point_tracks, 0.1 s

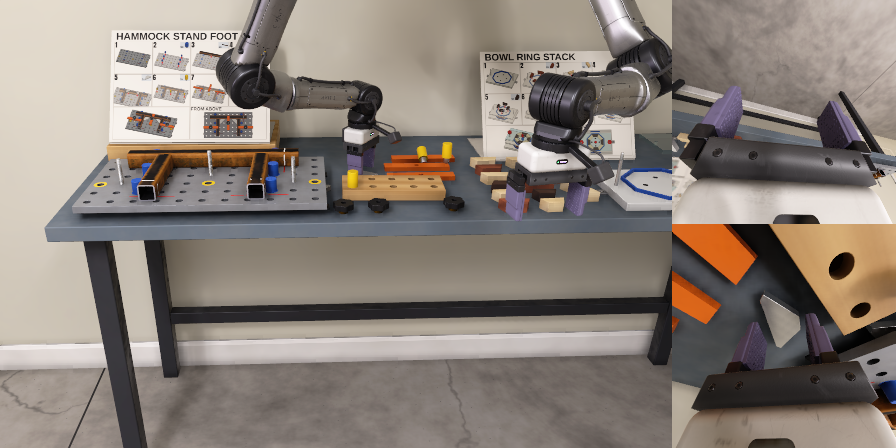R 63 -149 1592, 0 90 44, -50 38 -78, 50. L 334 -27 1007, 0 90 44, -98 9 -18, 94. Base. Camera 593, 0 -90 -44
0: (361.2, 118.0, 1.540)
1: (366.5, 160.0, 1.620)
2: (353.6, 168.5, 1.565)
10: (555.4, 133.8, 0.955)
11: (510.7, 209.0, 0.997)
12: (576.3, 203.2, 1.017)
base: (0.000, 0.000, 0.000)

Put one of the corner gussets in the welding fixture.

0: (361.1, 121.6, 1.543)
1: (366.4, 163.3, 1.623)
2: (353.5, 171.9, 1.569)
10: (555.4, 133.8, 0.955)
11: (510.6, 209.0, 0.996)
12: (576.3, 203.2, 1.017)
